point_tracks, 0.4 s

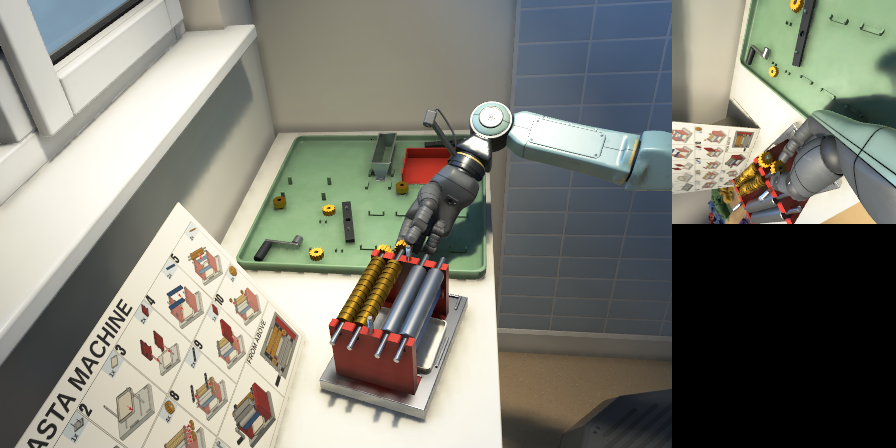R 115 32 967, -42 57 -70, -33 63 71, 8, tips 20 38 149, 21 76 150, 8 54 76, -13 51 67. Base. Camera 720, -11 -80 -59
0: (429.5, 201.6, 1.052)
1: (410.3, 237.5, 0.957)
2: (403.1, 248.0, 0.977)
3: (0.020, 0.038, 0.149)
4: (0.021, 0.076, 0.150)
5: (0.008, 0.054, 0.076)
6: (-0.013, 0.051, 0.067)
base: (0.000, 0.000, 0.000)

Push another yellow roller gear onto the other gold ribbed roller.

0: (428.4, 205.2, 1.044)
1: (407.7, 243.0, 0.953)
2: (402.5, 250.5, 0.967)
3: (0.022, 0.054, 0.144)
4: (0.024, 0.060, 0.145)
5: (0.008, 0.053, 0.076)
